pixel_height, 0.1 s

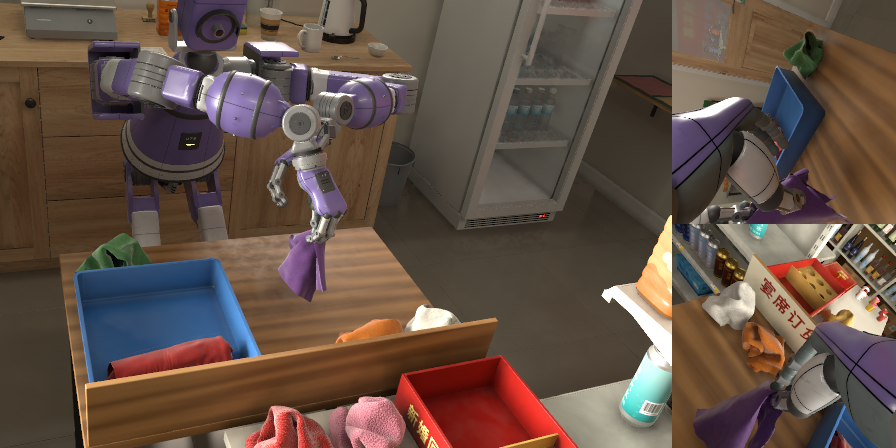R 83 725 1146, -8 99 10, 68 13 -73, 0, tips 14 37 125, 22 50 126, 4 50 127, -12 47 122. L 30 740 1289, 23 80 -56, 92 0 38, 52, tips 15 -13 124, 21 -81 125, 4 -80 125, -13 -80 122. Base. Camera 927, 8 52 85, 99 -16 0

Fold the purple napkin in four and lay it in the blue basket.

R319233203500514501501t502519493i498489495m501493496r500500500 L295201188496500498501t500500500i500500500m500500500r500500499 B500500500
